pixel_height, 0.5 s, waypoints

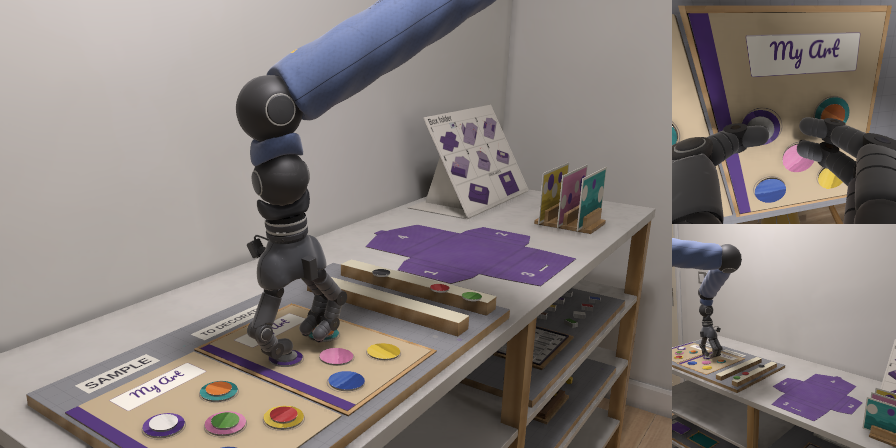R -53 457 922, 9 99 9, 70 -12 70, 34, tips 0 -29 160, 15 27 160, -15 27 160. Base. Camera 495, 0 28 96, 100 0 0

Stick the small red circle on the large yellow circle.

R374292078496496503502t500499499i500501500m500501500 B500500500
